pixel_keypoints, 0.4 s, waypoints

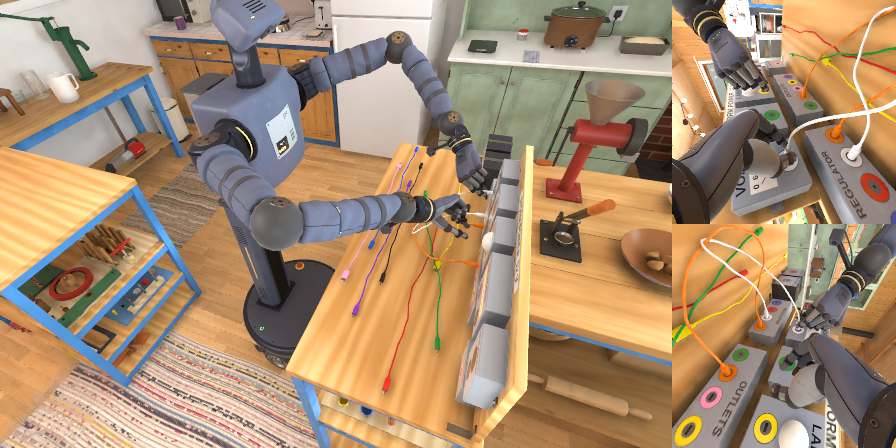R 334 14 889, 80 59 14, 38 -67 64, 12, tips 15 27 124, 15 66 125, 6 43 74, -10 40 66, -21 39 59. L 431 -98 995, 73 66 16, 44 -65 62, 0, tips 19 -38 124, 16 -58 125, 6 -45 63, -10 -43 56, -22 -42 51. Base. Camera 1691, -7 -71 -70

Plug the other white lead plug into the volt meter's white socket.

R593466500627516498628500504t500499499i500499500m500500500r500500500l501499500 L623408500652445502650454497t501466482i507534481m500501500r500500500l500500500
